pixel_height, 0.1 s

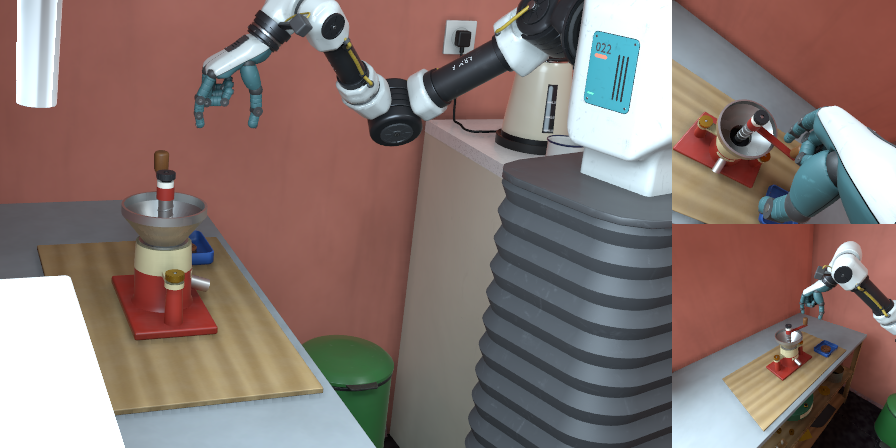R -142 398 1592, 0 100 0, -95 0 -32, 48, tips 15 4 124, 15 89 125, 7 44 74, -10 40 66, -22 39 60. Base. Camera 714, 3 33 94, 100 -8 0

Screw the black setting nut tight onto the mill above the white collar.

R232118318500497499499t500500500i500500500m500500500r500500500l500500500 B500500500
